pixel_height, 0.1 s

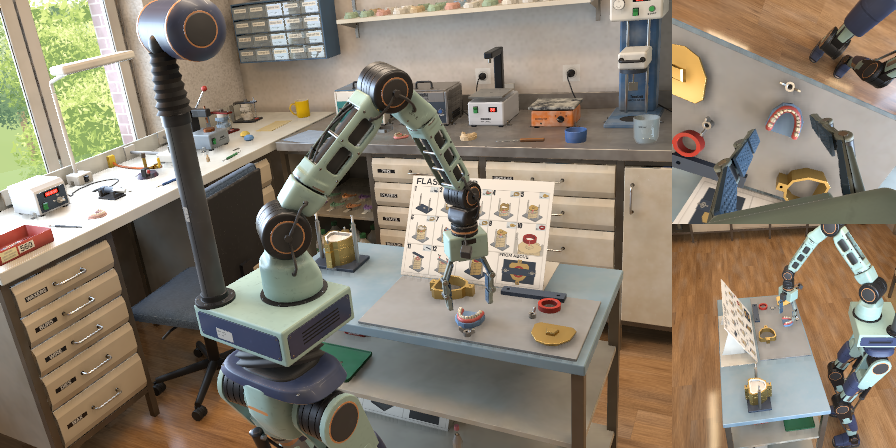R 228 820 1504, 0 100 0, -99 0 -12, 89. Base. Camera 893, -5 36 93, 99 13 0

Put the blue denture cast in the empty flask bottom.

R468299071
